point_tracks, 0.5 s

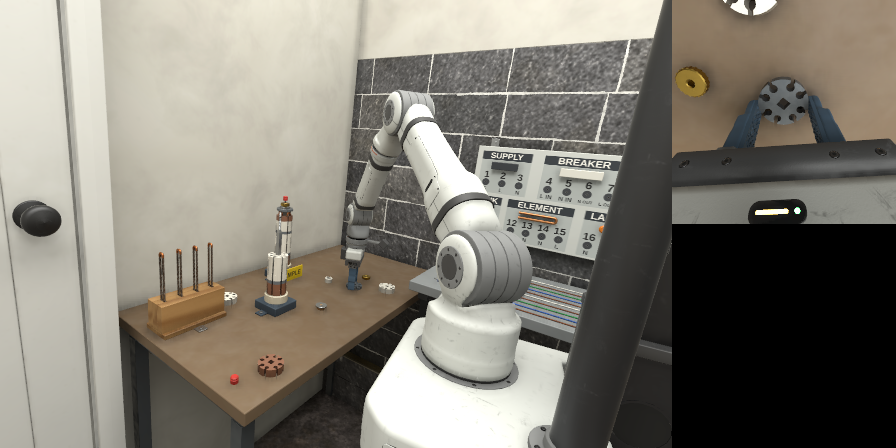R 53 188 1139, -8 97 23, -19 21 -96, 50. Base. Camera 450, 9 -97 -23
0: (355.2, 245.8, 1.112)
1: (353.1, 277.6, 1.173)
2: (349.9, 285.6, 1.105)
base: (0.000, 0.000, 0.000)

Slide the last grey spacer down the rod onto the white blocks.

0: (354.3, 217.1, 1.080)
1: (351.4, 251.7, 1.136)
2: (349.7, 257.4, 1.078)
